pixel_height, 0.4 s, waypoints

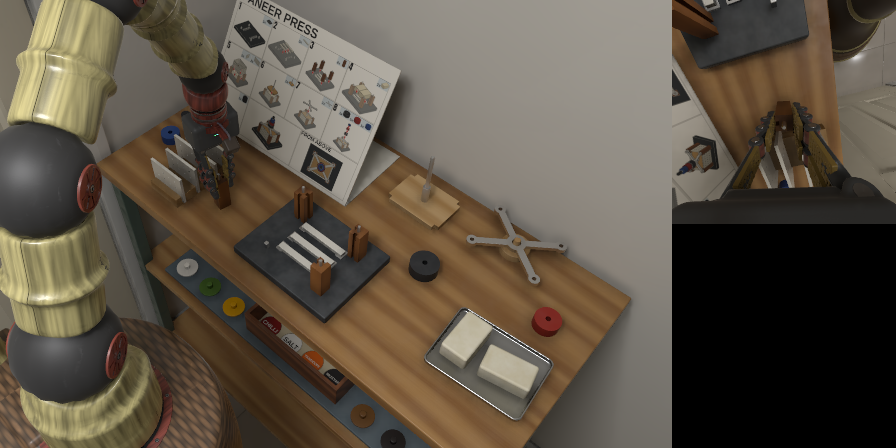R -200 1013 913, 0 100 -1, -81 0 -59, 26. Base. Camera 1081, 2 78 62, 100 -3 0

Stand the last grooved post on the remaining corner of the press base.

R219179075500501501490 B501500500
